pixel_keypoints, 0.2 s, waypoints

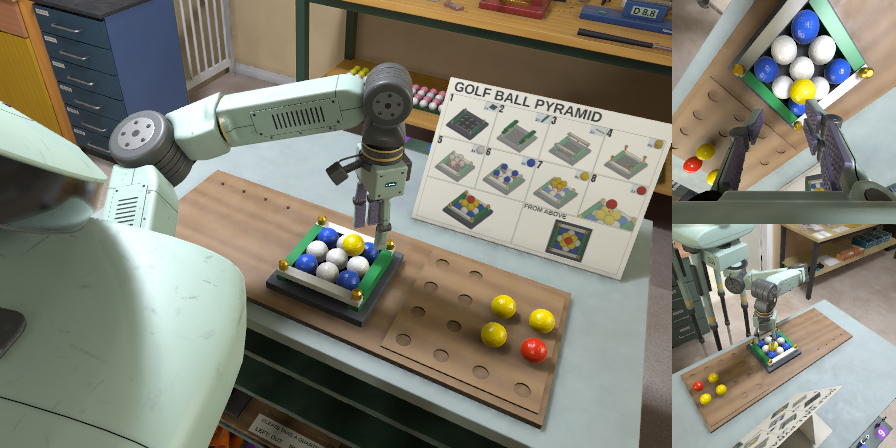R 63 8 885, -4 77 64, -32 -62 72, 52. Base. Camera 703, 4 -77 -64

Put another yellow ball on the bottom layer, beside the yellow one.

R600455450598564457576525452 B500500500
